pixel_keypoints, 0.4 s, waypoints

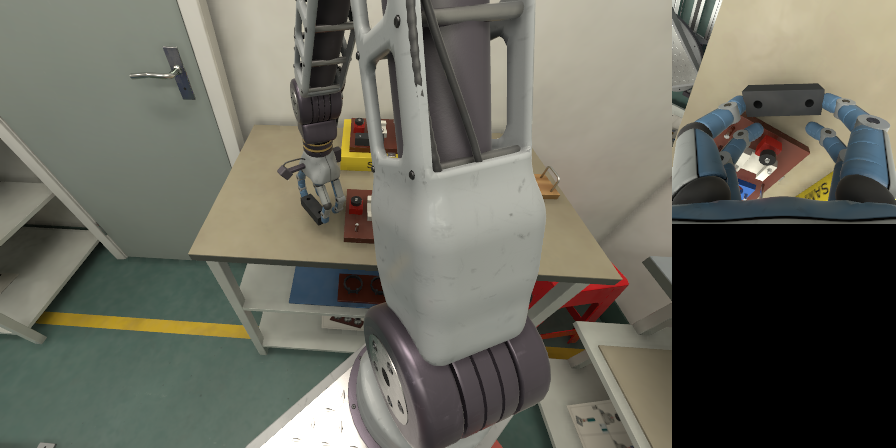R -36 -52 693, 0 66 75, -55 -63 56, 79, tips 18 -47 146, 18 48 147, -18 34 146, -18 -34 146. Base. Camera 543, 0 -67 -74

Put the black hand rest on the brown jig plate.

R500407457497491460502453464t500505500i500491500m500504501r500496501 B500500500
